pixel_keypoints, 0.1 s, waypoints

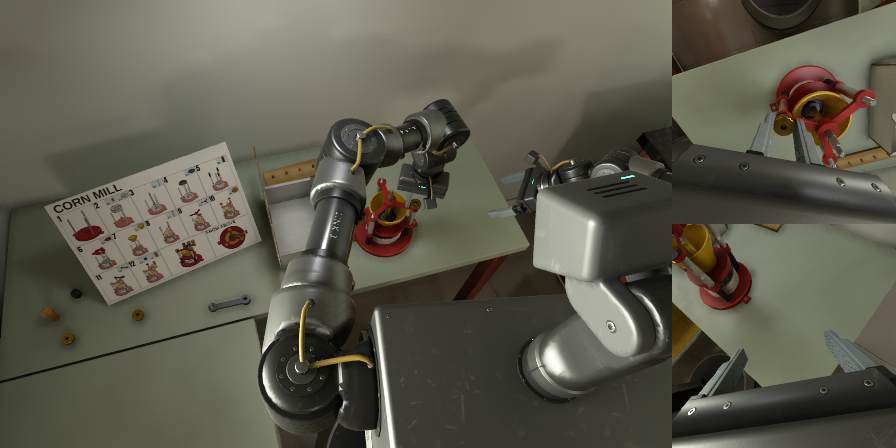R 434 -72 1197, -58 15 80, 44 -77 46, 108. L 200 -52 1136, -3 50 87, -97 -21 9, 27. Base. Camera 1128, 2 -50 -87

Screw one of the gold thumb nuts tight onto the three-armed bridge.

R705443500656485500669431500 L588426499571466499585470500 B500500500
